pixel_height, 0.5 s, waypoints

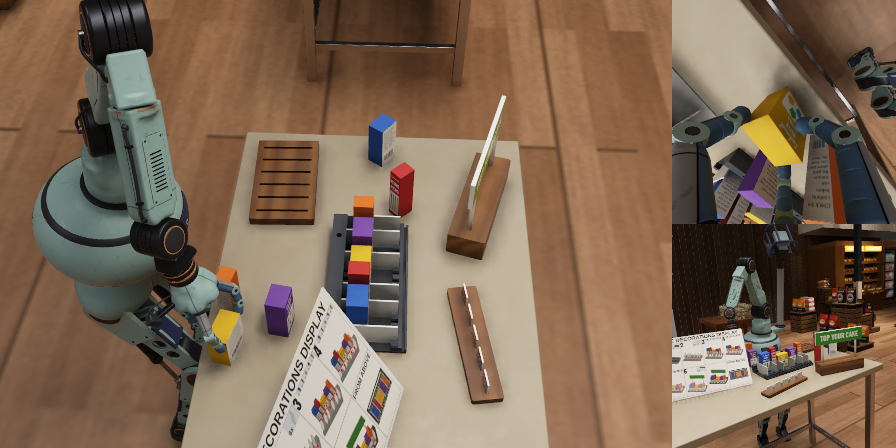R -255 1317 895, 28 96 -9, -20 15 97, 67, tips 0 -51 147, 20 12 147, -43 25 146. Base. Camera 1389, -2 75 66, 100 2 0

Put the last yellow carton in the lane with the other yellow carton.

R216326071501500500493t500500500i491495500m500500500 B500500500
